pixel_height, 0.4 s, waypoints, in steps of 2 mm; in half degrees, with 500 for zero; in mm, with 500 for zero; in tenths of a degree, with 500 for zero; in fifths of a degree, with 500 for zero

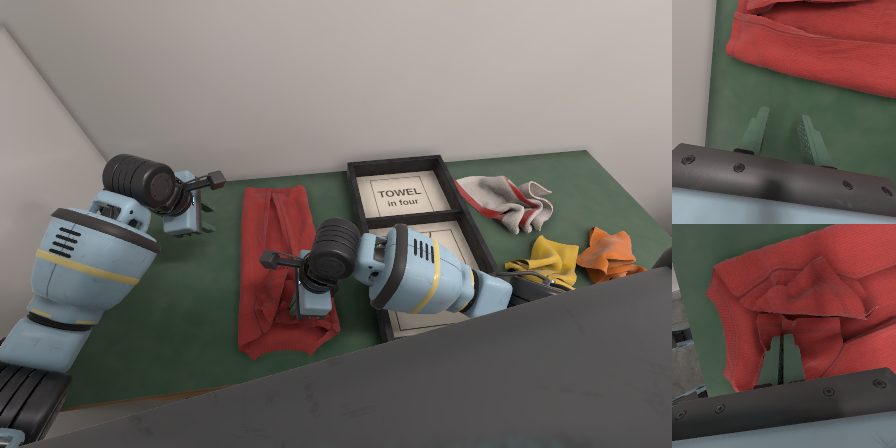R -78 579 243, -37 93 -5, -12 1 99, 2. L -274 514 415, 8 92 39, 15 38 -91, 36. Base. Head -15 52. Camera 1398, 0 79 61, 100 0 0

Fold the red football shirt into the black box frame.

R286302420501500500501 L208217442500500500499 B500500500
